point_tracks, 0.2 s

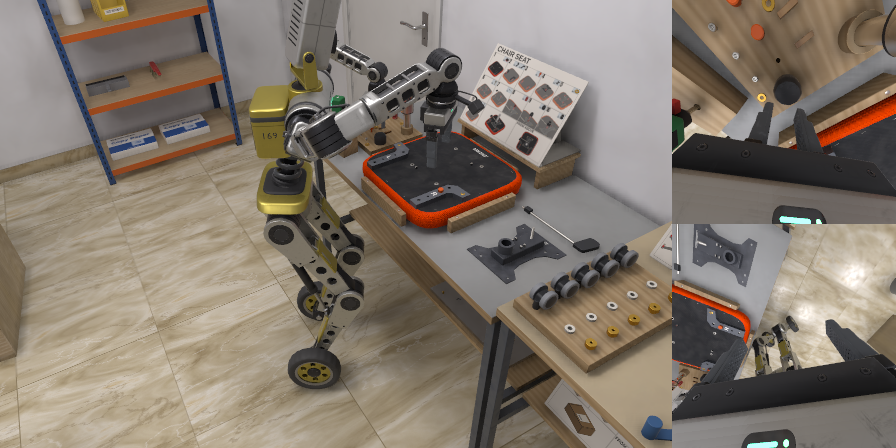R 246 -177 1301, 7 78 62, -42 59 -69, 110. L 162 -383 2098, 6 78 62, 93 18 -32, 30. Base. Camera 1127, -7 -78 -62
0: (440.7, 102.4, 1.226)
1: (445.9, 135.4, 1.345)
2: (430.1, 162.6, 1.256)
10: (376.6, 94.1, 2.023)
11: (383.4, 123.9, 2.090)
12: (370.9, 122.4, 2.106)
base: (0.000, 0.000, 0.000)

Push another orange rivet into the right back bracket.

0: (440.6, 102.3, 1.226)
1: (445.8, 135.4, 1.345)
2: (430.1, 162.6, 1.256)
10: (371.4, 90.8, 2.065)
11: (378.3, 120.1, 2.132)
12: (366.0, 118.6, 2.148)
